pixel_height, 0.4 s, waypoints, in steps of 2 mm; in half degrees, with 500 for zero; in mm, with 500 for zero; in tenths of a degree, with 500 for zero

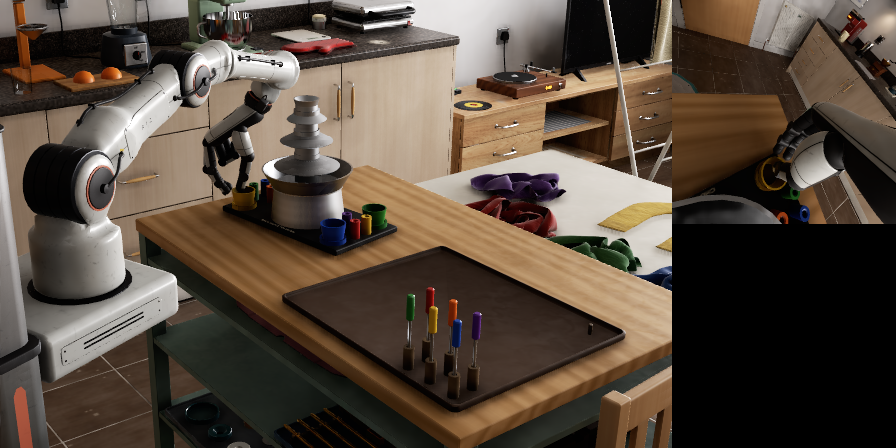R -239 763 2151, 11 99 -5, -98 11 15, 11, tips 21 49 176, 34 82 178, 9 82 177, -15 60 81, -32 58 73. Base. Camera 1703, 0 37 93, 100 0 0

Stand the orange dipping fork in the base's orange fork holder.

R237156508502511501509t501497501i500506500m500505500r501496511l502498509 B500500500
